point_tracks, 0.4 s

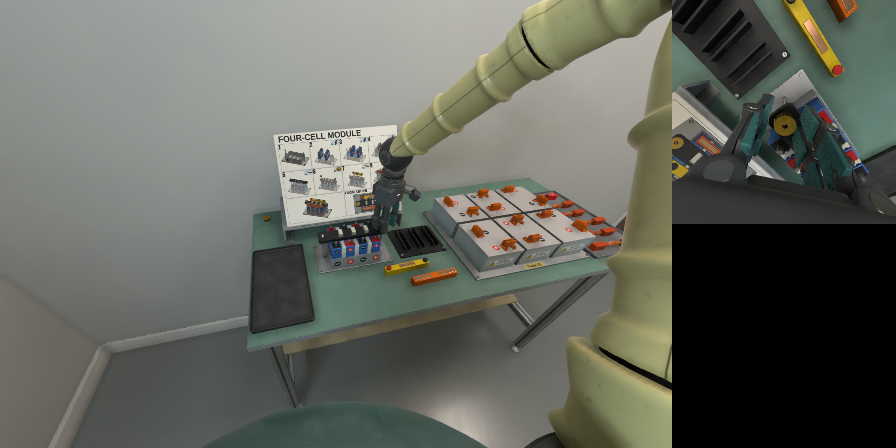R 154 -5 781, 0 76 65, -67 49 -57, 36. Base. Camera 628, 0 -76 -65
0: (388.9, 189.5, 0.702)
1: (388.2, 217.3, 0.797)
2: (378.4, 225.8, 0.765)
base: (0.000, 0.000, 0.000)

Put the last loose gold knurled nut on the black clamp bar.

0: (388.1, 183.1, 0.689)
1: (387.3, 212.2, 0.784)
2: (377.7, 220.8, 0.751)
